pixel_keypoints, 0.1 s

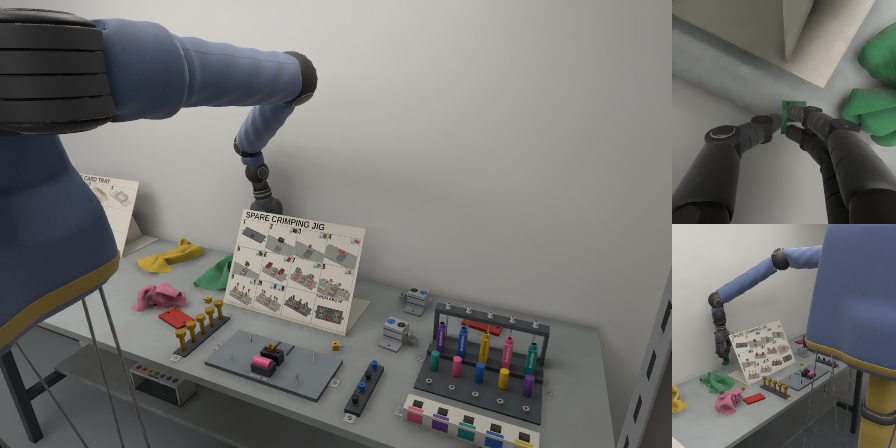R -210 72 1516, 18 92 35, -98 13 15, 2, tips 0 -12 176, 15 12 178, -15 12 178. Base. Camera 1543, -3 -92 -38

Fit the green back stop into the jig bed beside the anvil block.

R431459486440508485437508484t500513494i500489496m500490496 B500500500
